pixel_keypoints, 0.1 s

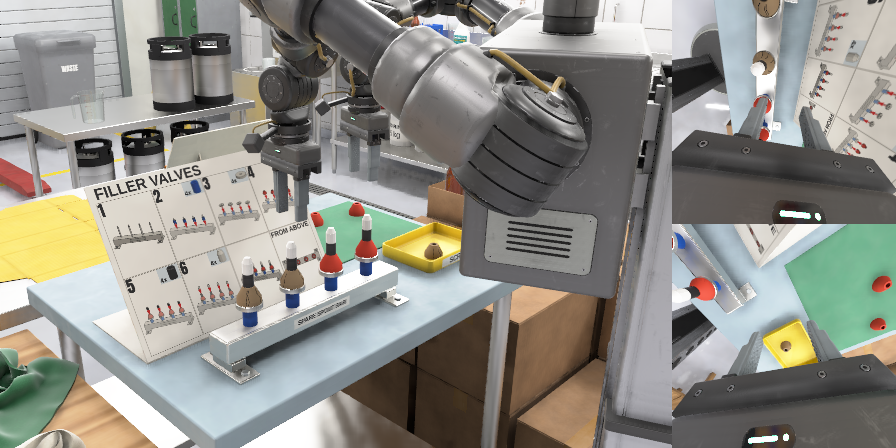R 55 -108 1389, 0 93 37, -47 -32 82, 62. L -76 -25 1178, 0 93 36, -62 -29 73, 46. Base. Camera 615, 0 -93 -36

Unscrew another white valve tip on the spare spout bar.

R529335478540433479516417478 L453378483452474487457492480 B500500500
